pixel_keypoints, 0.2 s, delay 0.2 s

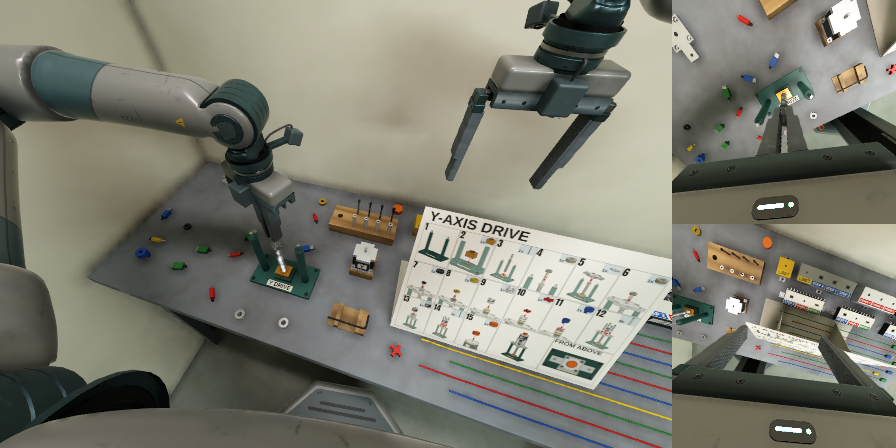R 265 -82 418, 0 64 77, 99 12 -10, 128. L -135 18 535, -1 64 77, 78 49 -39, 9. Base. Head 9 50. Camera 1397, 0 -64 -77

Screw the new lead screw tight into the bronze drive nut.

R700318499611420499703433499 L424450502437517499437506502 B500500500 E500499
